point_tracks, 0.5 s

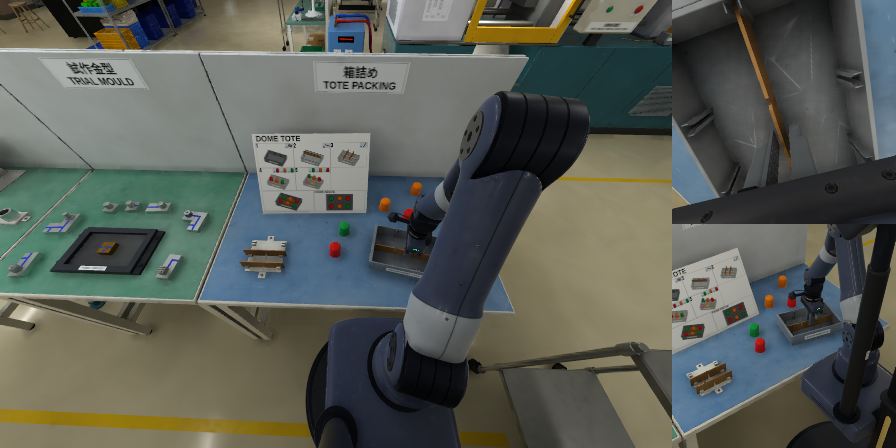R 246 94 772, -1 59 81, 24 -78 58, 14. Base. Camera 713, 0 -59 -81
0: (416.9, 230.8, 0.675)
1: (406.1, 254.6, 0.762)
2: (406.7, 246.2, 0.782)
base: (0.000, 0.000, 0.000)

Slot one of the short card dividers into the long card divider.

0: (417.6, 220.1, 0.630)
1: (406.0, 248.0, 0.714)
2: (406.7, 236.7, 0.739)
